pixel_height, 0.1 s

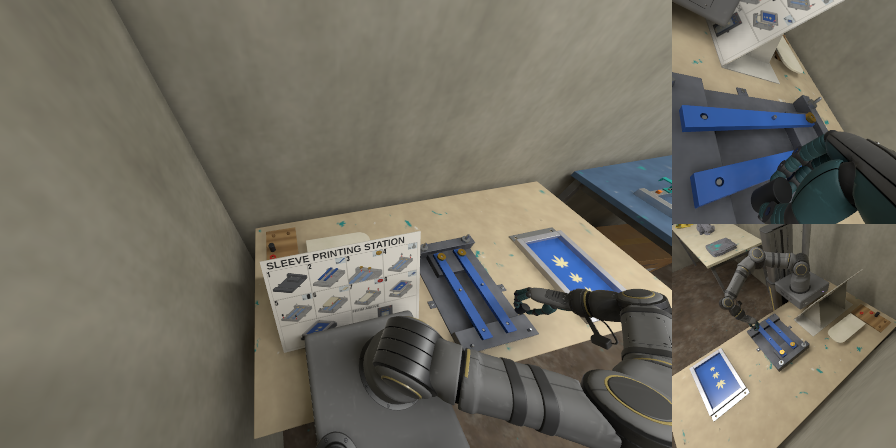R 534 641 225, 0 100 0, -69 0 72, 15, tips 13 25 104, 18 54 105, 3 51 105. Base. Camera 737, 0 77 64, 100 0 0

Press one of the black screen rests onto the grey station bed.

R537320087499503500485t501509497i499493498m500497499 B500500500
